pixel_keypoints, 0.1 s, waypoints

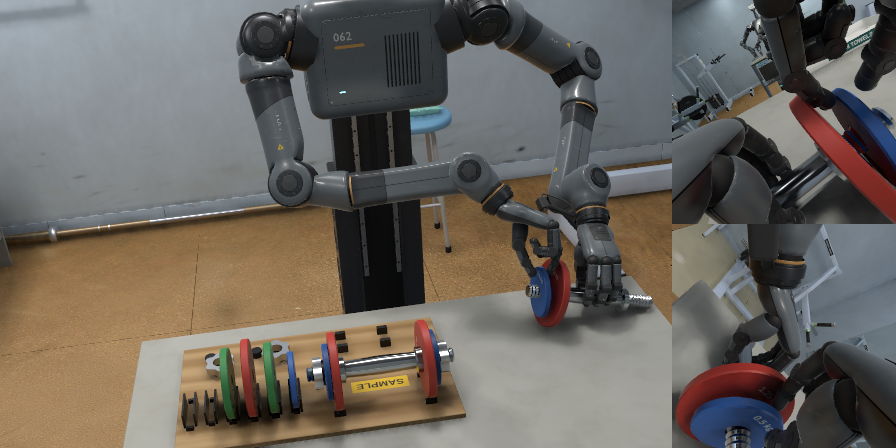R 378 81 1543, 14 99 2, 96 -13 -23, 7, tips 17 29 124, 25 63 124, 6 43 74, -13 41 65. L 473 135 1585, -8 97 22, -13 -23 96, 23, tips 17 -26 124, 25 -65 125, 6 -66 124, -14 -66 122. Base. Camera 1775, -9 -88 -46

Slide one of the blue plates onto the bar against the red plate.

R695457496694556496712552495t500499500i500504501m500500502r500500501 L755510499743599494750605503t504470489i499516494m500509496r499505499 B500500500
